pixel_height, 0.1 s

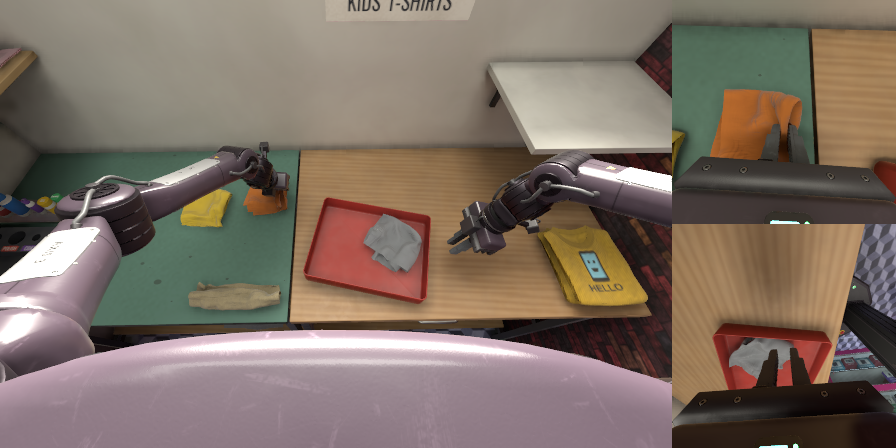R 300 621 297, -31 95 -2, 0 -2 -100, 16. L -195 713 558, 3 88 47, 100 0 -7, 11. Base. Head 0 60. Camera 762, 0 86 50, 100 0 0

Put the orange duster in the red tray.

R453245141 L276185054500500500496 B500500500 E501500
